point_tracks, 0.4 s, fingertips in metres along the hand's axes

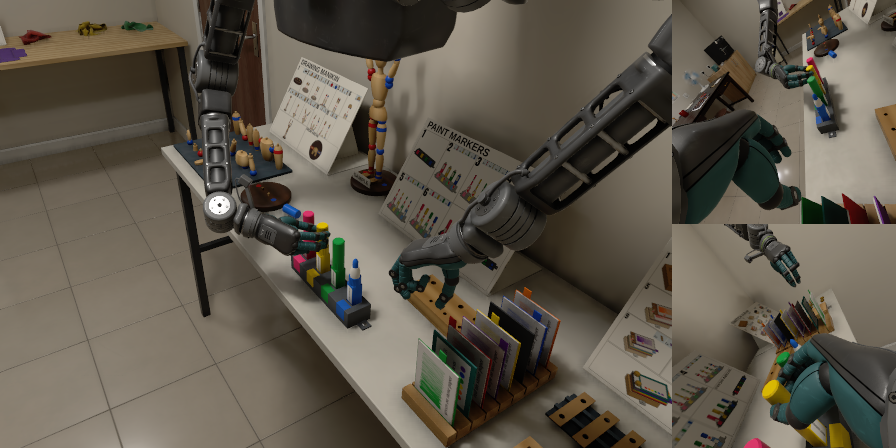R -34 22 1142, 83 4 56, 47 50 -73, 20, tips 14 27 124, 23 62 125, 7 62 126, -11 43 56. L 144 115 841, -1 84 54, 84 30 -45, 40, tips 15 -19 125, 24 -74 126, 6 -74 125, -10 -40 66. Base. Camera 1585, 1 -84 -54
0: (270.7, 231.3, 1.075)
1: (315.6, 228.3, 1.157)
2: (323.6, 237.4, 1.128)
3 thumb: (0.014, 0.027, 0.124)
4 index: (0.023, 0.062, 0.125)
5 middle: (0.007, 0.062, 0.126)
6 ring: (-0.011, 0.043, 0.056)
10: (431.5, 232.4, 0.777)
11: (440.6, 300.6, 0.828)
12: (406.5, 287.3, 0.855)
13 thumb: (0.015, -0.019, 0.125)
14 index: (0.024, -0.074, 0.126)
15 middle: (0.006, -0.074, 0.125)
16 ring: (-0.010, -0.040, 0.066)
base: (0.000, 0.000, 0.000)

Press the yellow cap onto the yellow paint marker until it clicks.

0: (270.5, 234.6, 1.081)
1: (316.5, 233.4, 1.157)
2: (321.6, 239.2, 1.139)
3 thumb: (0.018, 0.056, 0.114)
4 index: (0.022, 0.047, 0.120)
5 middle: (0.006, 0.049, 0.120)
10: (431.5, 232.4, 0.777)
11: (440.5, 300.6, 0.828)
12: (406.5, 287.3, 0.855)
13 thumb: (0.016, -0.019, 0.125)
15 middle: (0.007, -0.075, 0.125)
16 ring: (-0.010, -0.040, 0.065)
